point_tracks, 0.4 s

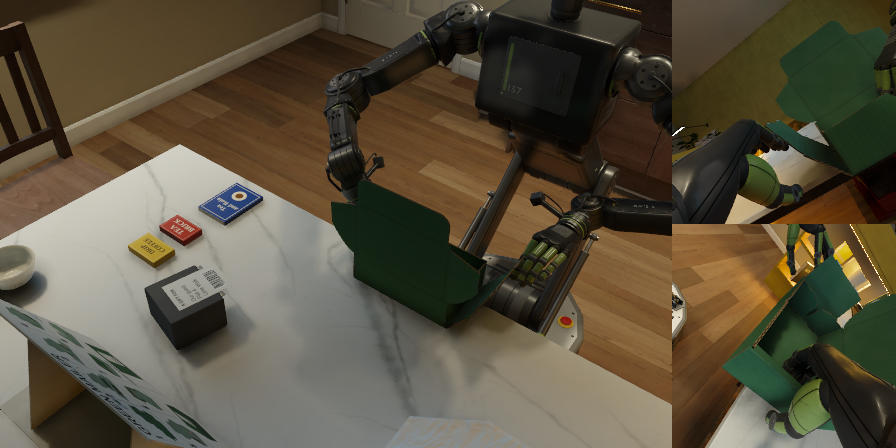R 91 74 1394, -12 83 54, 80 40 -45, 49, tips 15 15 124, 21 79 125, 4 79 126, -12 79 121, -28 81 109. L 371 106 1291, -54 84 2, 43 25 87, 56, tips 15 -17 126, 20 -83 129, 4 -94 126, -12 -97 122, -28 -98 106. Base. Camera 1713, 1 -77 -64
0: (386.2, 210.2, 1.329)
1: (364.0, 250.4, 1.409)
2: (390.6, 264.2, 1.378)
3: (0.015, 0.015, 0.124)
4: (0.021, 0.079, 0.125)
5: (0.004, 0.079, 0.126)
6: (-0.012, 0.079, 0.121)
7: (-0.028, 0.081, 0.109)
10: (554.3, 225.5, 1.288)
11: (524.7, 279.7, 1.324)
12: (517.9, 272.8, 1.257)
13: (0.015, -0.017, 0.126)
14: (0.020, -0.083, 0.129)
15: (0.004, -0.094, 0.126)
16: (-0.012, -0.097, 0.122)
17: (-0.028, -0.098, 0.106)
base: (0.000, 0.000, 0.000)

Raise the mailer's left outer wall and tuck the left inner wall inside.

0: (388.0, 216.7, 1.339)
1: (362.8, 254.0, 1.423)
2: (392.8, 270.6, 1.389)
4: (0.024, 0.099, 0.125)
5: (0.004, 0.080, 0.126)
10: (536.1, 207.5, 1.277)
11: (510.1, 261.1, 1.339)
12: (493.1, 254.7, 1.257)
13: (0.015, 0.001, 0.124)
14: (0.021, -0.097, 0.123)
15: (0.004, -0.093, 0.126)
16: (-0.012, -0.094, 0.122)
17: (-0.028, -0.096, 0.107)
